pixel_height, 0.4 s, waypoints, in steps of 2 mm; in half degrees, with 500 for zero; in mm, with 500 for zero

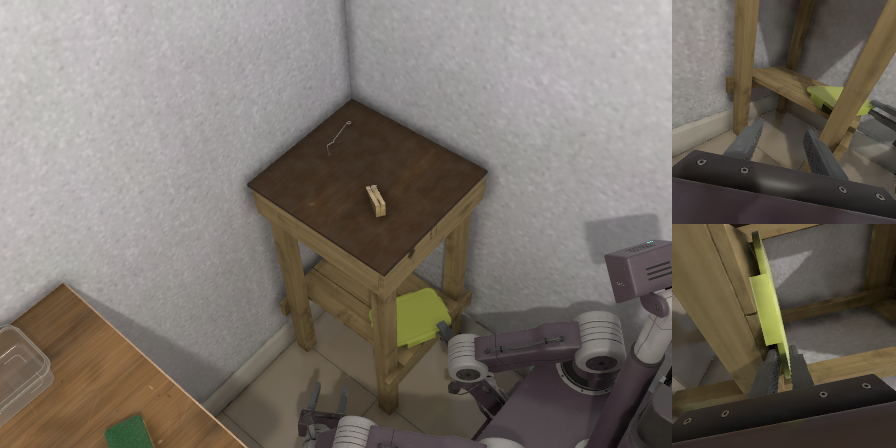R 158 1770 1068, -47 0 88, 0 -100 -1, 17. L -144 1749 885, 16 31 94, 99 0 -17, 60. Camera 2053, -6 77 63, 100 8 0

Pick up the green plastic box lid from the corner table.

R441328142500500500494
